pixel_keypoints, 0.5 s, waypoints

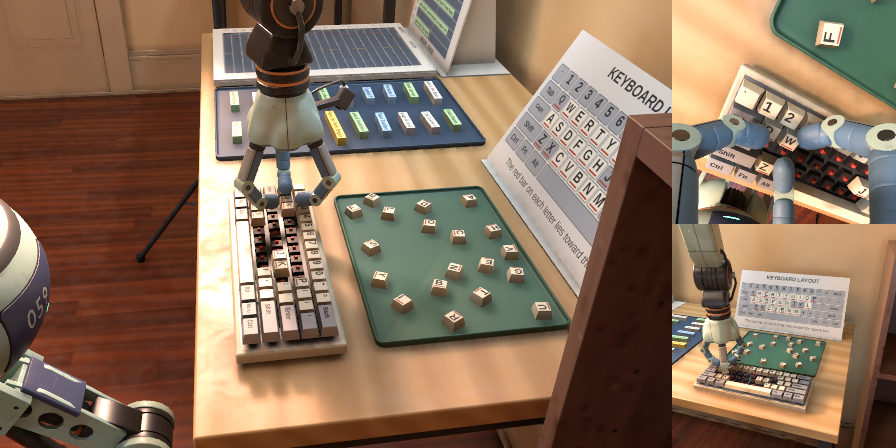R -61 -29 847, -1 84 55, 14 54 -83, 26, tips 0 -21 133, 18 10 133, -18 10 133. Base. Camera 480, 1 -83 -55

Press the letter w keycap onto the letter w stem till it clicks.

R448333496449455491451477501t500506500i496497500m504497500 B500500500
